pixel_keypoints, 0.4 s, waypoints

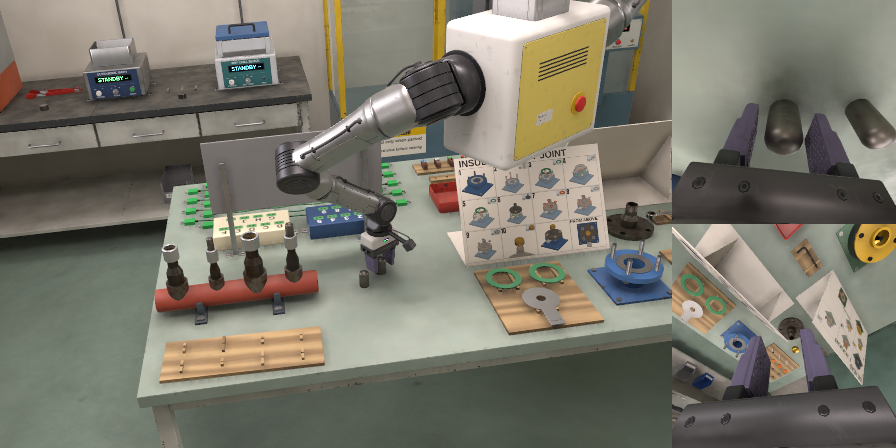R 543 -496 1836, 6 87 50, 35 -48 80, 34. L 123 108 1838, 6 86 50, -78 35 -52, 50. Base. Camera 1045, -6 -87 -50

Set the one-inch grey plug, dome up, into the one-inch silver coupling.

R697166500692237500694229500 L542502500538561504549552497 B500500500
